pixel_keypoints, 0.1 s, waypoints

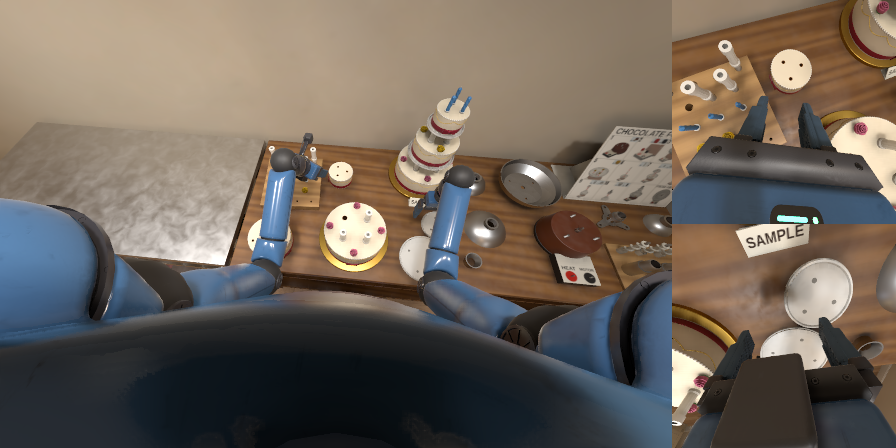R 350 -34 838, 0 43 90, 99 10 -5, 94. L -65 -200 830, 35 -12 93, 81 53 -24, 44. Base. Camera 854, 0 -43 -90

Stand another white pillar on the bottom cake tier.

R606460499 L451399539474408538459399533 B500500500
